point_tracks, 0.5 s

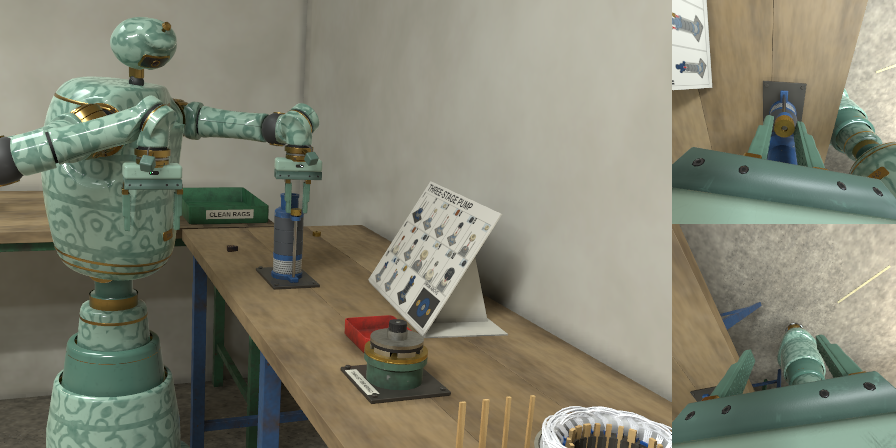R -368 0 1594, -5 98 20, -94 2 -34, 86. L -97 -39 1951, -5 98 20, -98 -1 -19, 30. Base. Camera 1412, 5 -98 -20
0: (151.5, 163.4, 1.570)
1: (177.7, 222.4, 1.612)
2: (123.8, 223.4, 1.576)
10: (297.6, 158.2, 1.927)
11: (285.6, 206.8, 1.946)
12: (305.6, 207.1, 1.955)
base: (0.000, 0.000, 0.000)

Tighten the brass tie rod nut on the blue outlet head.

10: (297.6, 158.5, 1.926)
11: (287.9, 208.1, 1.933)
12: (303.0, 206.2, 1.967)
